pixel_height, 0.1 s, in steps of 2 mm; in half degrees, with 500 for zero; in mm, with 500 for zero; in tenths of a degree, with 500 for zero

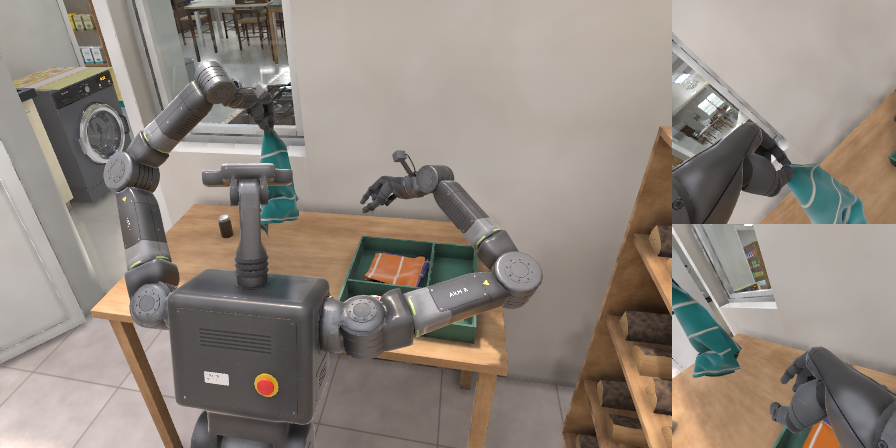R 40 634 1098, -77 64 -6, -8 0 100, 17, tips 15 24 124, 15 70 125, 7 43 74, -10 40 66, -21 39 59. L -204 426 1167, 12 96 24, -43 27 -86, 0, tips 15 -42 123, 17 -53 124, 7 -45 63, -10 -43 56, -22 -42 51. Base. Camera 1605, -3 53 85, 100 6 0

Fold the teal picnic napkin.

R364203486500500500499t500500500i500500500m500500500r500500500l501500500 L268127589500500500501t502491497i502509496m500500500r500500499l500500500 B500500500
